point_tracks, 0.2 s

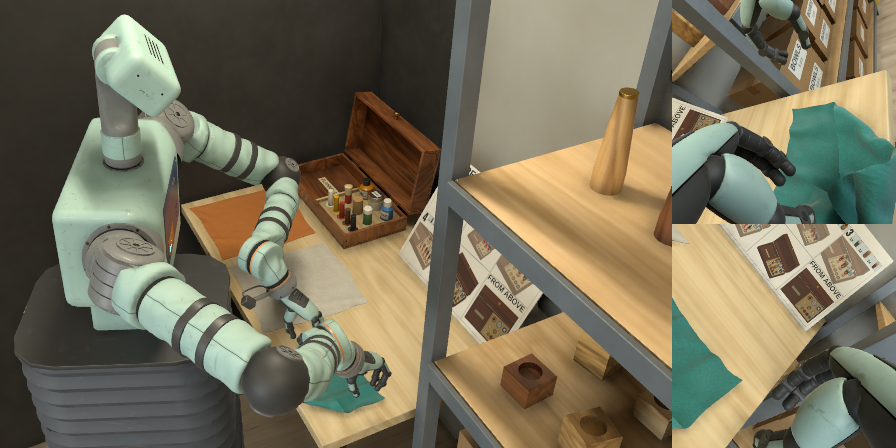R 57 313 1463, -1 81 59, 84 -32 45, 29, tips 12 19 104, 18 60 106, 3 61 105. L -68 234 1584, -6 80 60, -96 -20 18, 30, tips 13 -18 104, 17 -60 105, 3 -60 105. Base. Camera 1218, 0 -81 -59
0: (366.8, 341.7, 1.392)
1: (354.0, 392.0, 1.452)
2: (375.1, 381.3, 1.474)
3: (0.012, 0.019, 0.104)
4: (0.018, 0.060, 0.106)
5: (0.003, 0.061, 0.105)
10: (304.2, 292.8, 1.512)
11: (290.9, 333.1, 1.588)
12: (313.8, 338.5, 1.580)
13: (0.013, -0.018, 0.104)
14: (0.017, -0.060, 0.105)
15: (0.003, -0.060, 0.105)
base: (0.000, 0.000, 0.000)

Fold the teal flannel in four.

0: (367.7, 340.8, 1.415)
1: (354.9, 390.4, 1.474)
2: (376.3, 380.6, 1.495)
3: (0.012, 0.018, 0.104)
5: (0.003, 0.061, 0.106)
10: (308.0, 281.8, 1.538)
11: (295.6, 323.7, 1.611)
12: (319.1, 326.2, 1.608)
14: (0.017, -0.061, 0.105)
15: (0.003, -0.061, 0.105)
